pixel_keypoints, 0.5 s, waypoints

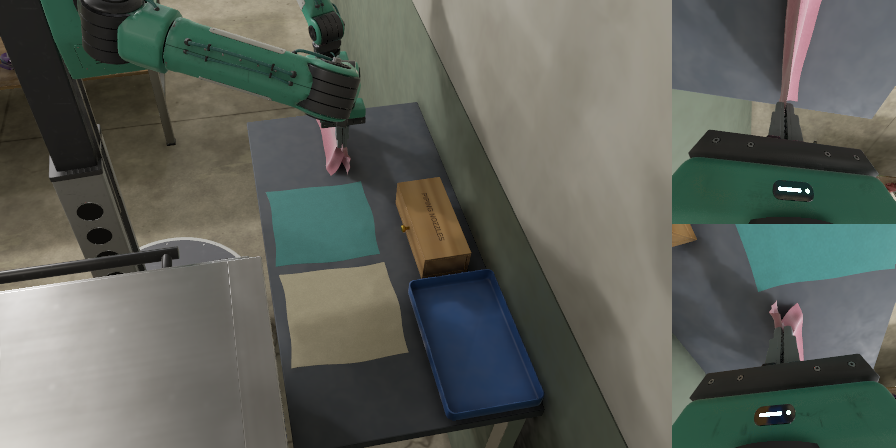R 15 -211 1730, 0 65 76, -98 13 -11, 2. L -22 -360 1862, 1 65 76, -99 13 -10, 2. Base. Camera 2126, 0 -66 -75

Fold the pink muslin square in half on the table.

R521334517522387516517388516 L505262516502316515507314515 B500500500
